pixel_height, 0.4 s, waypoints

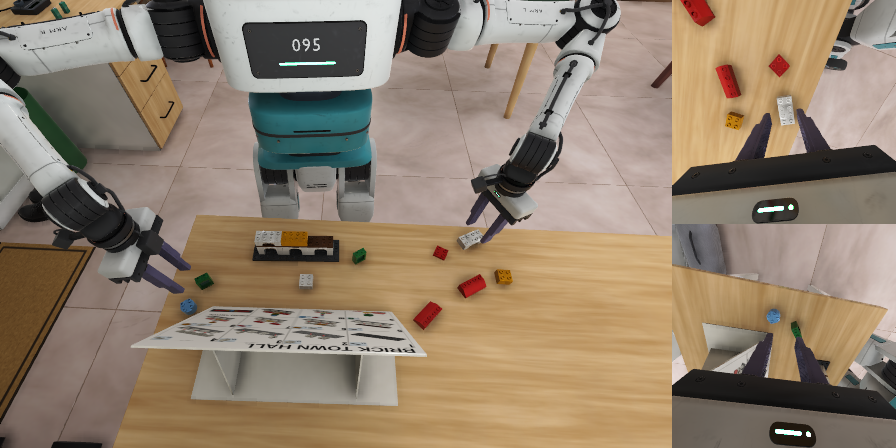R -329 632 288, 20 98 0, 1 0 100, 41. L 365 672 440, 0 100 1, -40 -1 92, 48. Base. Camera 741, 1 83 56, 100 -1 0

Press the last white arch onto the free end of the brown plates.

R179276110500500500500 L478229065500500500500 B500500500
